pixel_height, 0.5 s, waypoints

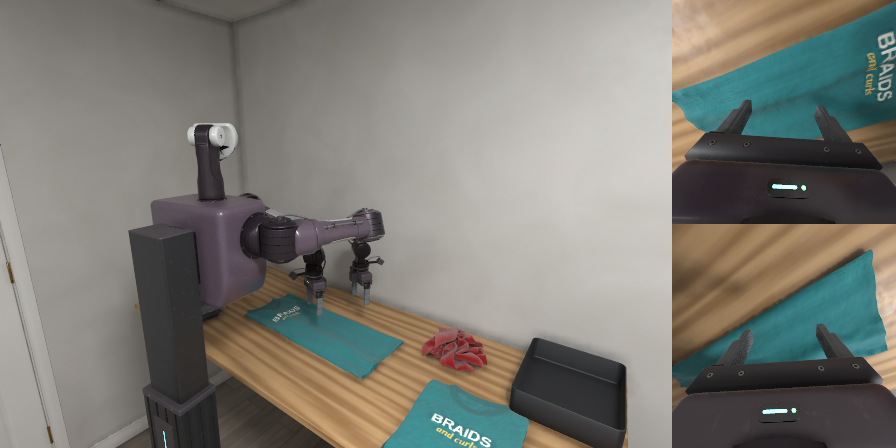R 97 634 1313, 0 100 1, 41 0 -91, 92. L -86 634 1231, 0 100 0, -41 0 91, 92. Base. Camera 779, 0 24 97, 100 0 0

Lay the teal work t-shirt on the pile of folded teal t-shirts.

R360296143500500500500 L314306144500500500500 B477414657
